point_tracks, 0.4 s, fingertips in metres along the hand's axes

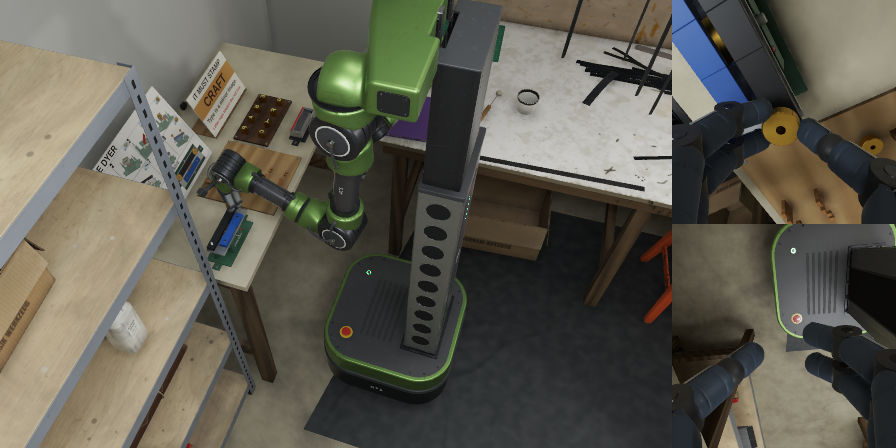R 44 -153 1915, 4 59 81, 95 24 -22, 27, tips 0 -22 146, 12 21 147, -12 22 146. L -320 -65 1891, 4 58 81, -63 -62 47, 16, tips 0 17 145, 12 -16 147, -12 -16 147. Base. Camera 2369, -4 -58 -81
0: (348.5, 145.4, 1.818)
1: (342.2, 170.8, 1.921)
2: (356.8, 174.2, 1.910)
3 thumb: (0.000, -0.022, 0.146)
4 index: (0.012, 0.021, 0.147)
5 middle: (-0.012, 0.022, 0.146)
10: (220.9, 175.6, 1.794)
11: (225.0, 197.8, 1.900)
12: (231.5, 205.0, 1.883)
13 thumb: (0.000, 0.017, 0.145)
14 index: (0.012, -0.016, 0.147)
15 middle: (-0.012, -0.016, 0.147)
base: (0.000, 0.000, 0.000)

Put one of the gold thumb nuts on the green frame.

3 thumb: (0.000, -0.022, 0.145)
10: (221.3, 176.6, 1.796)
11: (227.4, 199.6, 1.900)
12: (229.8, 204.5, 1.889)
13 thumb: (0.000, 0.004, 0.140)
14 index: (0.012, -0.005, 0.143)
15 middle: (-0.012, -0.004, 0.143)
